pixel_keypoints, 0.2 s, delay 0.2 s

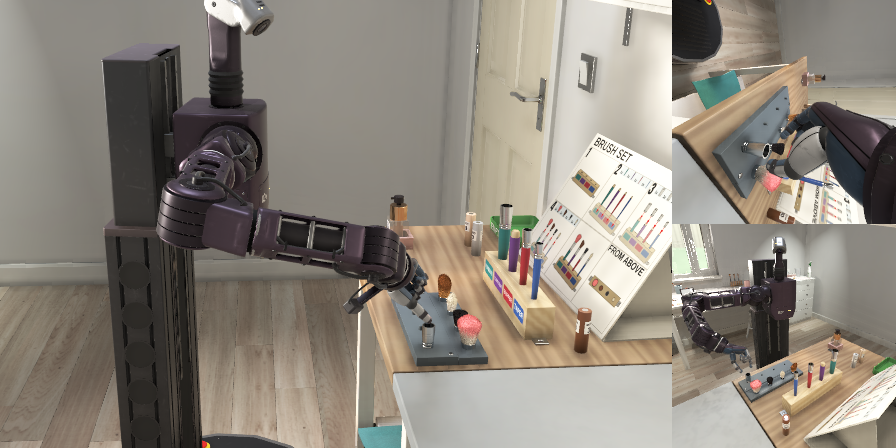R 136 139 1329, 62 69 37, -20 -32 93, 20, tips 12 16 104, 13 62 105, 5 36 62, -8 34 55, -18 33 50. Base. Camera 637, 1 -95 -32

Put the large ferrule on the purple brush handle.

R544582509592663511586649507t500500500i500500500m500500500r500500500l500500500 B500500500
